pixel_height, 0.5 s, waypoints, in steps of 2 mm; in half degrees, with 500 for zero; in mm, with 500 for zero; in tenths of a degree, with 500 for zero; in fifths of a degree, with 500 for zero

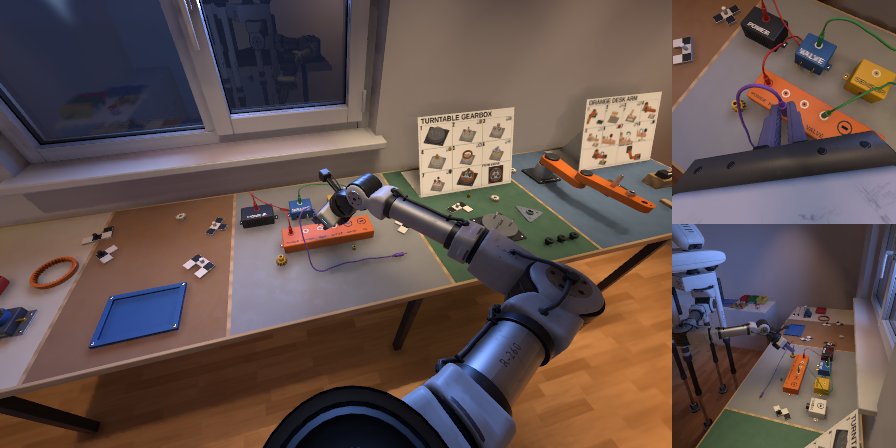R -52 512 556, -51 74 43, 55 -10 83, 10. Base. Head 10 44. Camera 1409, 0 69 72, 100 0 0

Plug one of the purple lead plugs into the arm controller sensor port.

R305216434505513525490 E501500
